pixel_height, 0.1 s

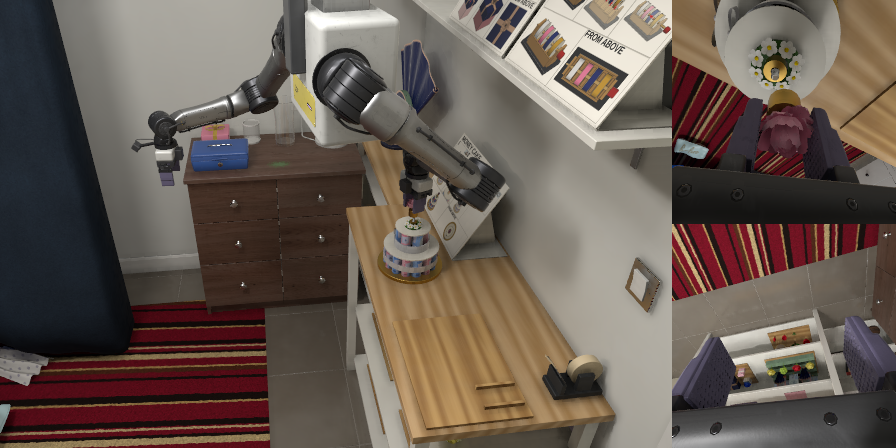R -535 857 1619, 0 100 0, -6 0 100, 94. L 239 862 1441, 0 100 0, 49 0 -87, 36. Base. Camera 1098, 0 54 84, 100 0 0

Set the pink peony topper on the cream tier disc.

R170174241 L412203234500500500492
